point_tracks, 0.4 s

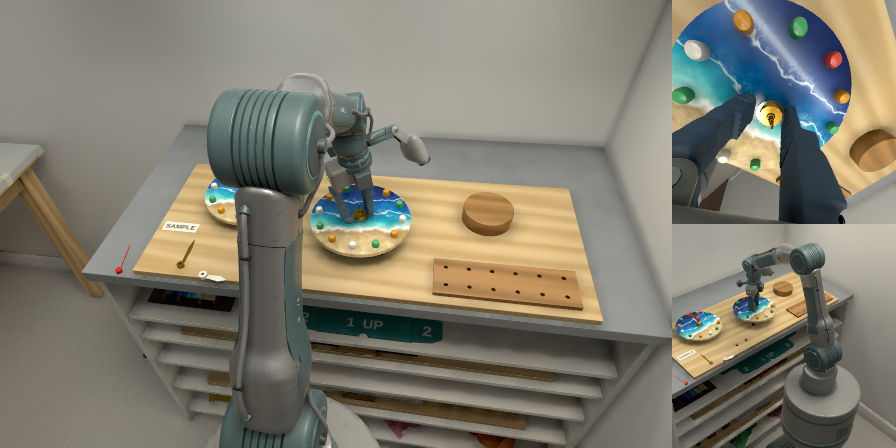R 66 -32 1028, 21 66 72, 92 -39 8, 36. Base. Camera 789, -5 -71 -71
0: (355.3, 167.2, 0.942)
1: (353.4, 213.2, 1.026)
2: (376.9, 203.3, 1.031)
base: (0.000, 0.000, 0.000)

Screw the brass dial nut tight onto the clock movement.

0: (357.0, 168.1, 0.939)
1: (357.2, 215.4, 1.020)
2: (364.7, 196.0, 1.050)
